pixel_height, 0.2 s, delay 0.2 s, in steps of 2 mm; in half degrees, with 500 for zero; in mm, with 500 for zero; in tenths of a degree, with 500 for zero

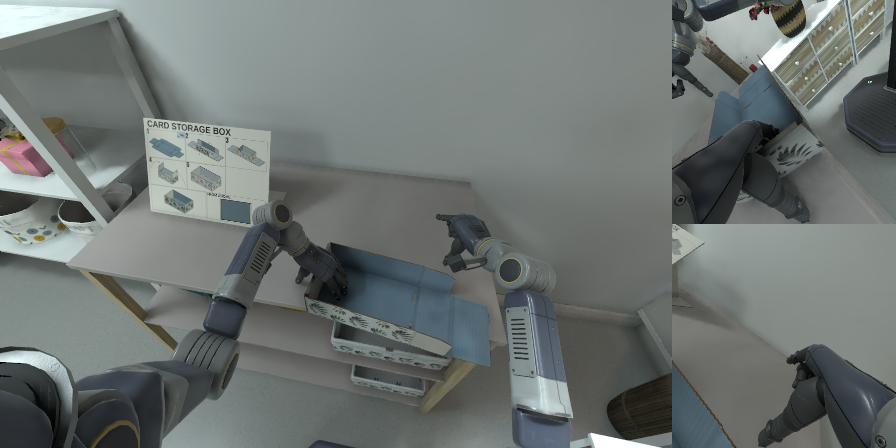R 269 536 471, -17 87 46, -5 -47 88, 72, tips 15 -12 123, 16 106 124, 6 44 75, -10 40 66, -21 39 59. L -45 646 397, -3 100 2, -94 -3 35, 96, tips 15 12 123, 21 -106 124, 4 -111 123, -13 -107 121, -28 -104 102. Base. Camera 1463, 0 72 70, 100 0 0

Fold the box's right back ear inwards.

R442238463500500500510t500500500i505500500m498538546r498524546l499512536 L317289404500500505492t500500500i500499500m501523504r500500500l500501500 B500500500
